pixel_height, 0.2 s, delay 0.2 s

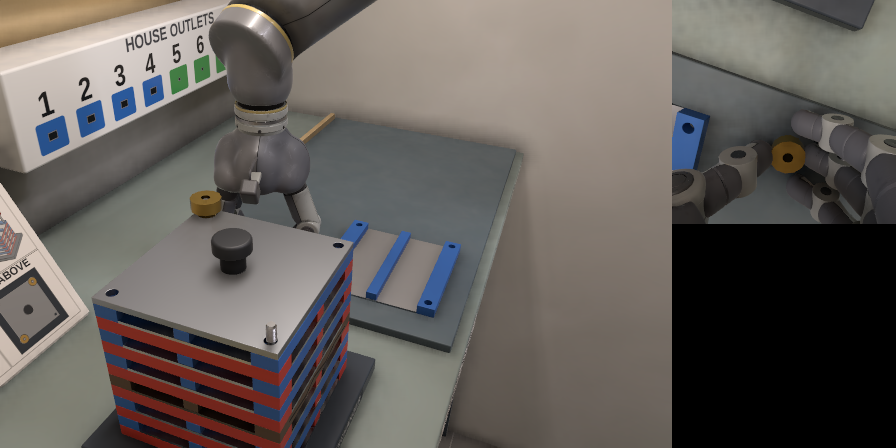R -76 425 636, 0 100 0, -100 0 9, 23, tips 0 -21 176, 30 14 177, 0 25 179, -30 14 177. Base. Camera 462, 2 51 86, 100 -4 0

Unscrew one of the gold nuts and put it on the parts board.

R265253035500500500508t500495500i500505500m500504500r500505500 B500500500
